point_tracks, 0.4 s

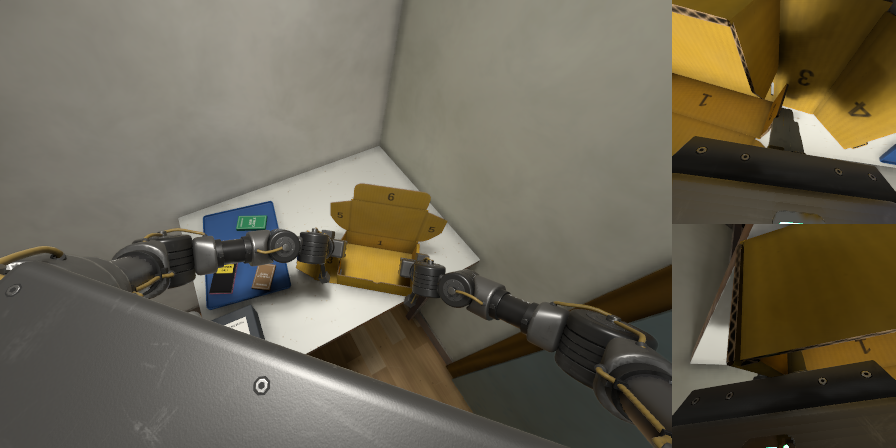R 244 125 881, 11 -4 99, -98 -16 10, 9. L -2 67 892, 26 4 96, -95 -14 26, 0. Base. Head 18 56. Camera 826, 0 -56 -83
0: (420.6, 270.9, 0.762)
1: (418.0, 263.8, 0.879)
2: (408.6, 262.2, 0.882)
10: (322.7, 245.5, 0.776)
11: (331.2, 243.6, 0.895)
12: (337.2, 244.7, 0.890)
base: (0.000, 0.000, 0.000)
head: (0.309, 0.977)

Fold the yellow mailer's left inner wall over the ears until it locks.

0: (420.4, 271.5, 0.765)
1: (416.4, 263.8, 0.883)
2: (410.0, 262.7, 0.885)
10: (340.8, 245.8, 0.772)
11: (345.7, 246.0, 0.891)
12: (351.9, 247.0, 0.886)
head: (0.306, 0.977)
